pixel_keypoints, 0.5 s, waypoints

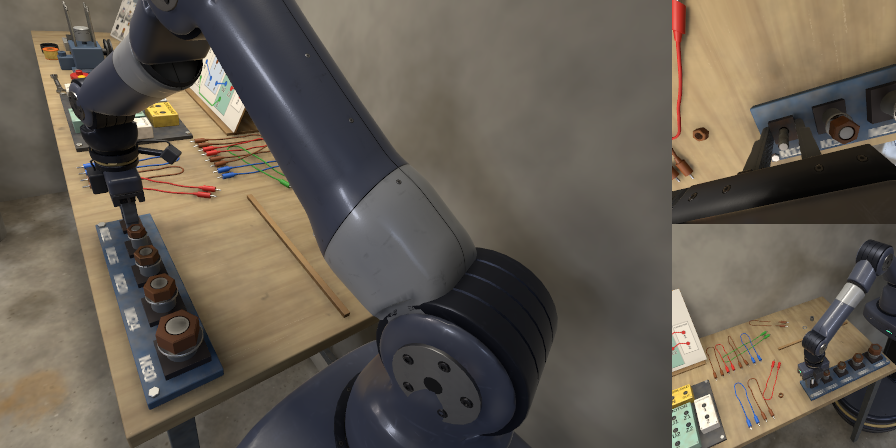R -379 -6 675, -15 79 60, 56 57 -60, 33. Base. Camera 483, 15 -79 -59

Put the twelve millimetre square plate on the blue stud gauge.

R282410503291481509300511496 B500500500
